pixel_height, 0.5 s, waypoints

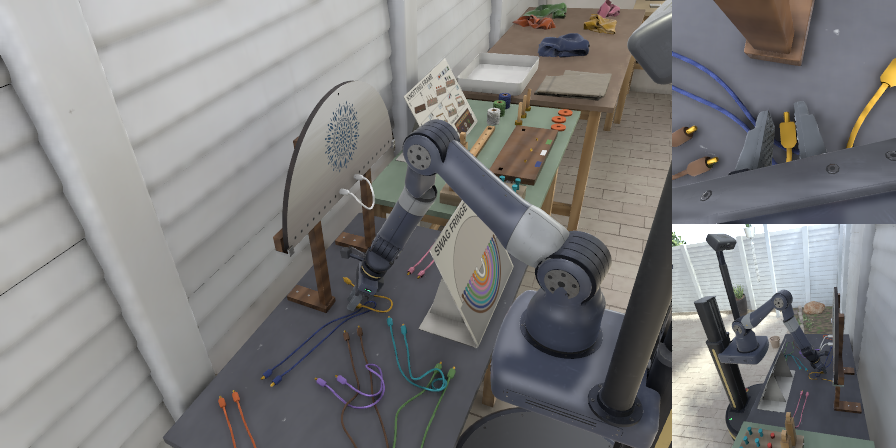R -60 1020 1063, -49 87 2, 6 1 100, 23. Base. Camera 1040, -6 57 82, 99 10 0

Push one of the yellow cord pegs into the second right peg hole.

R354301018500500500500 B500500500
